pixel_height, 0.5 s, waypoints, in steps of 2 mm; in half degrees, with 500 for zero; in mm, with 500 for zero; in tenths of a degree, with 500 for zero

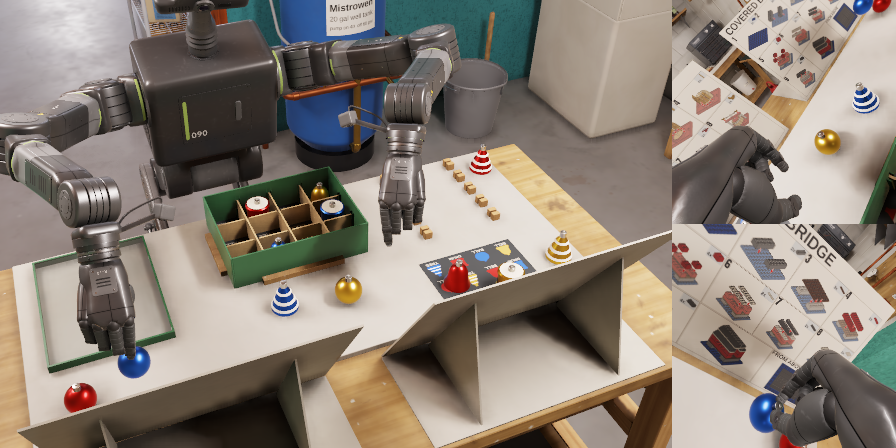R -315 859 776, 1 100 -5, 27 -5 -96, 1, tips 15 35 124, 16 57 125, 6 44 71, -10 40 63, -21 39 57. L 84 863 1044, -1 100 -4, 13 4 99, 17, tips 15 -24 125, 15 -70 126, 6 -43 74, -10 -40 66, -21 -39 59. Base. Camera 1852, -1 63 78, 100 1 0

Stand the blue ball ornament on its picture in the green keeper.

R169278517500475500499t501506498i501494498m500500496r500501496l500501497 L453243488499483499501t500500500i500500499m500499500l499500499 B500500500
